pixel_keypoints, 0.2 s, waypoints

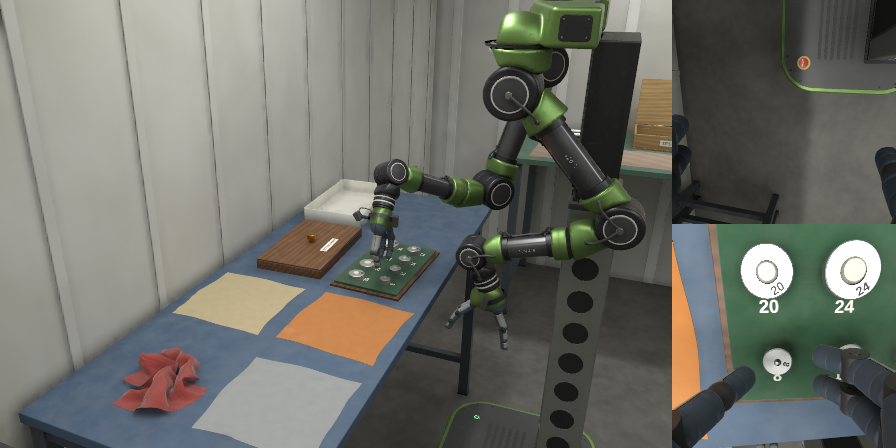R 126 94 1736, 2 91 41, 40 -38 83, 40, tips 0 -29 145, 12 28 147, -12 28 147. L 371 286 1638, -14 86 50, 87 35 -36, 126, tips 0 75 145, 12 -74 147, -12 -74 147. Base. Camera 1690, -1 -93 -38

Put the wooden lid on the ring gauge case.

R532476515528542512536527516t500500500i500501500m500502500 L651606500666678500613644500 B500500500
